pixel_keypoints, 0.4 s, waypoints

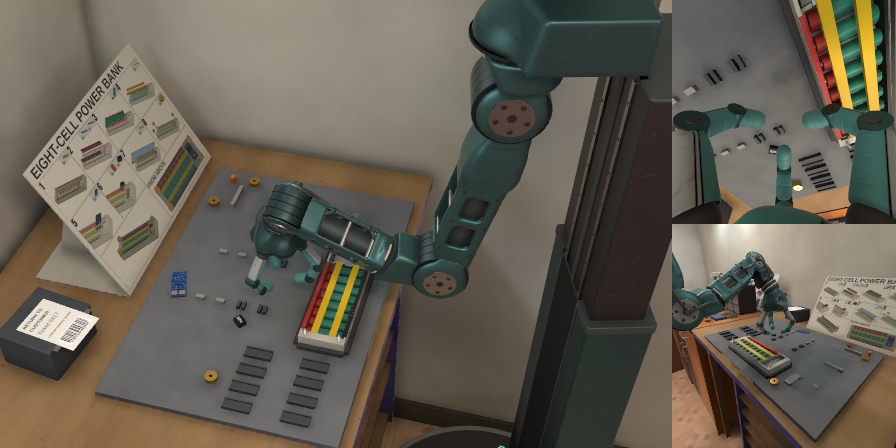R -97 99 1652, 1 73 68, 33 64 -69, 46, tips 0 -32 137, 27 16 137, -27 16 136. Base. Camera 1267, 0 -73 -68

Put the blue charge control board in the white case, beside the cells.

R347489513346545512363580513t500500500i500500500m500500500 B500500500
